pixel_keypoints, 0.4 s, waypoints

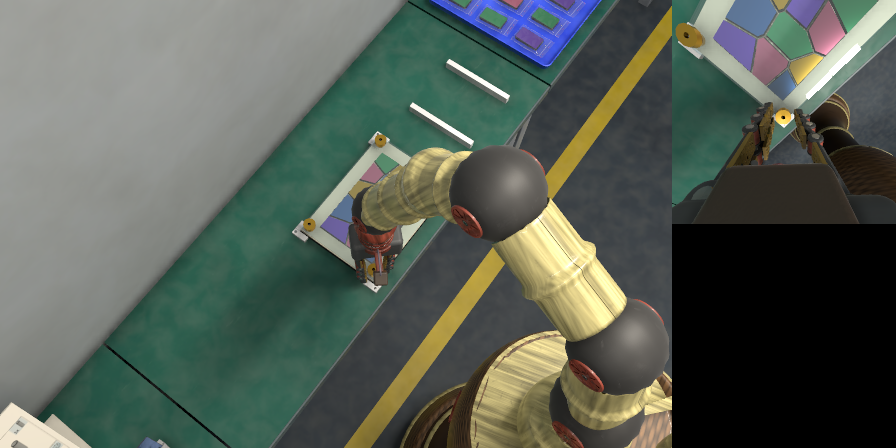R 75 86 1556, 3 39 92, 99 -13 2, 34. Base. Camera 1520, -3 -39 -92

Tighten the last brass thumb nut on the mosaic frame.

R537529501530579495543547505 B500500500
